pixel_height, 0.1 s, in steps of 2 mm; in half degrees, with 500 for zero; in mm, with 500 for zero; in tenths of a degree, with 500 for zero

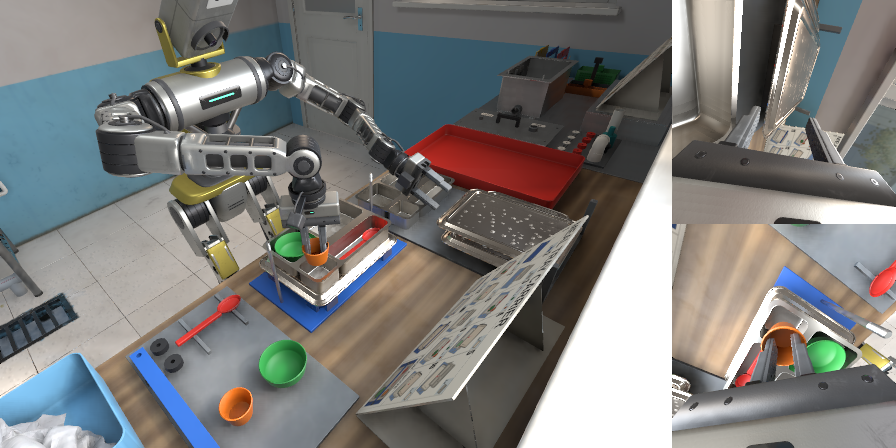R -77 495 568, 0 100 0, -100 0 -4, 21. L 241 552 814, 68 38 -62, 28 -92 -25, 64. Base. Camera 1448, -4 61 79, 100 7 0

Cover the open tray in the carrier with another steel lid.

R315250471500499500503 L441197447500500500500 B500500500
